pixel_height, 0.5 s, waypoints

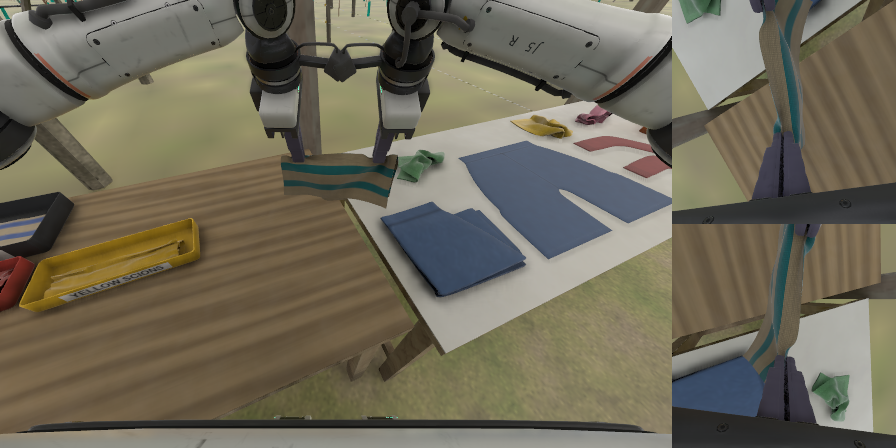R 91 260 421, 0 94 35, 0 -35 94, 2. L -80 260 423, 0 94 34, 0 34 -94, 2. Base. Head 0 49. Camera 471, 0 75 66, 100 0 0

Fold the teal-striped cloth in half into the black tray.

R378154211500500500498 L298154211500500500501 B487502327 E500500
